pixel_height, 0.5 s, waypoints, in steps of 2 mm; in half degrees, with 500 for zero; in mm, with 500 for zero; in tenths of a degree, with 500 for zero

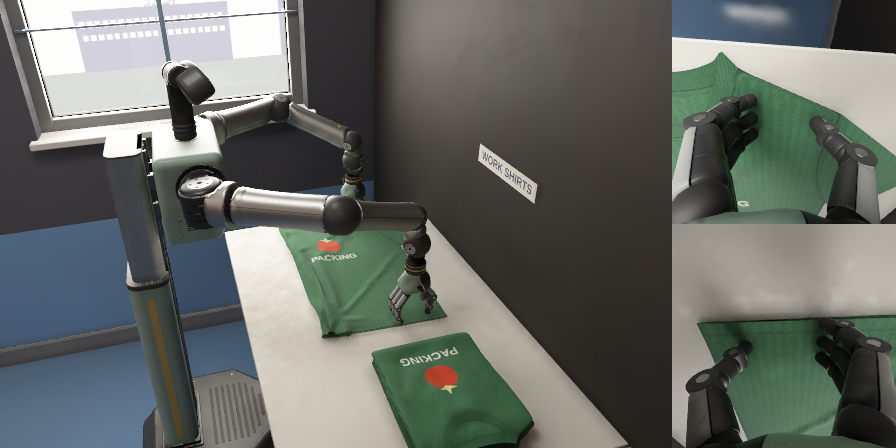R 199 1055 1327, 0 100 -1, -96 -1 -27, 75, tips 0 -47 145, 23 46 147, 0 46 147, -23 46 147. L 40 1053 1909, -1 100 -1, 96 1 26, 61, tips 0 40 145, 23 -38 147, 0 -38 147, -23 -38 147. Base. Camera 1874, -1 49 87, 100 2 0

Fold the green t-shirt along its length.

R412312408500500500501t500500500i500500500m500500500r500500500 L352217408500500500501t500500499i500500500m500500500r500500500 B500500500
